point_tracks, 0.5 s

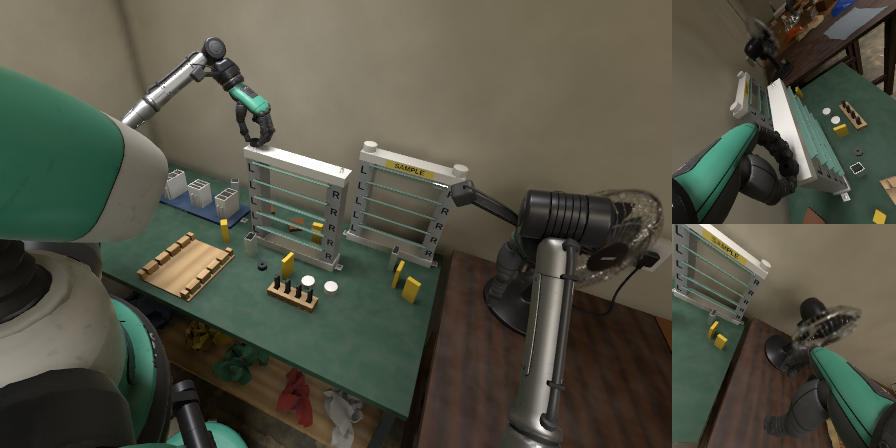R 264 96 506, -8 79 61, 64 -43 64, 66, tips 15 6 125, 23 87 126, 6 87 126, -10 40 66, -21 39 60. L -223 -232 866, -11 77 62, -96 -24 13, 24, tips 15 -28 124, 25 -66 125, 6 -68 125, -10 -43 56, -22 -42 51. Base. Camera 721, 10 -78 -62
0: (534.5, 223.9, 0.434)
1: (491.4, 298.7, 0.479)
2: (507.7, 269.1, 0.534)
3: (0.015, 0.006, 0.125)
4: (0.023, 0.087, 0.126)
5: (0.006, 0.087, 0.126)
6: (-0.010, 0.040, 0.066)
7: (-0.021, 0.039, 0.060)
10: (251.0, 92.7, 0.791)
11: (246.0, 136.3, 0.869)
12: (261.0, 139.6, 0.863)
13: (0.015, -0.028, 0.124)
14: (0.025, -0.066, 0.125)
15: (0.006, -0.068, 0.125)
16: (-0.010, -0.043, 0.056)
17: (-0.022, -0.042, 0.051)
base: (0.000, 0.000, 0.000)

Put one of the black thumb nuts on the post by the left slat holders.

0: (533.9, 223.5, 0.434)
1: (490.9, 298.3, 0.479)
2: (507.3, 268.8, 0.534)
3: (0.015, 0.007, 0.125)
4: (0.024, 0.087, 0.126)
6: (-0.010, 0.040, 0.065)
10: (251.1, 93.1, 0.792)
11: (245.6, 140.9, 0.849)
12: (261.9, 136.4, 0.882)
13: (0.015, -0.024, 0.124)
14: (0.024, -0.071, 0.125)
15: (0.006, -0.071, 0.124)
16: (-0.010, -0.043, 0.055)
17: (-0.021, -0.042, 0.051)
base: (0.000, 0.000, -0.001)
